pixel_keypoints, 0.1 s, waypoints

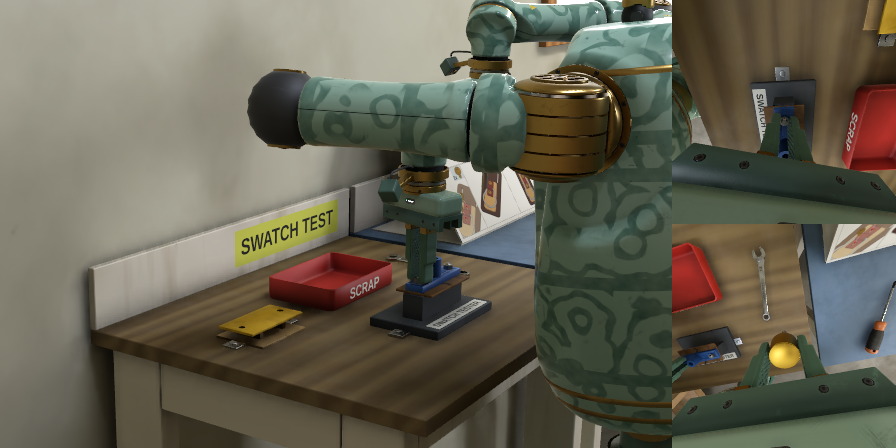R 243 -117 1824, -2 97 24, 55 -19 81, 37. L 119 68 1579, -1 97 25, -65 -20 73, 12. Base. Camera 1387, 1 -97 -24

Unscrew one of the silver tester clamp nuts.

R650282499639395500654388498 L584447499575570491588571507 B501500500
